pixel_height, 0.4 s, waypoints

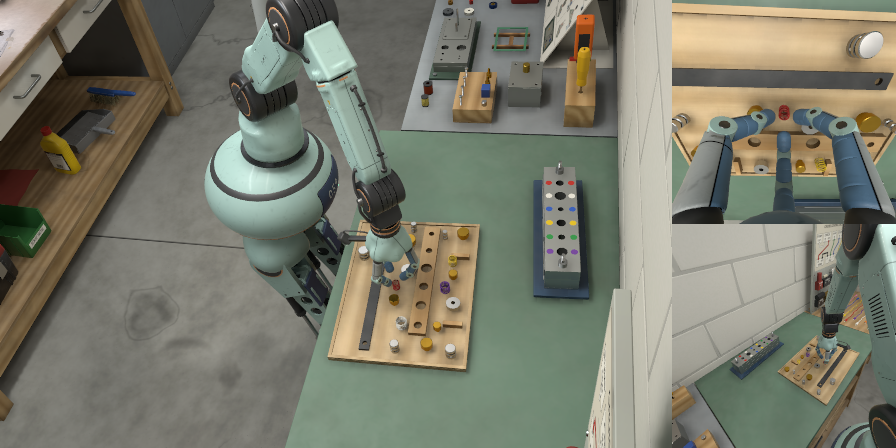R -78 1213 971, -1 100 0, 64 0 77, 24, tips 0 -20 146, 18 10 146, -17 10 147. Base. Camera 1270, -12 72 68, 99 16 0

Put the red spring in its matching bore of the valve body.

R394280032500500500501t500500500i500500500m500500500 B500500500
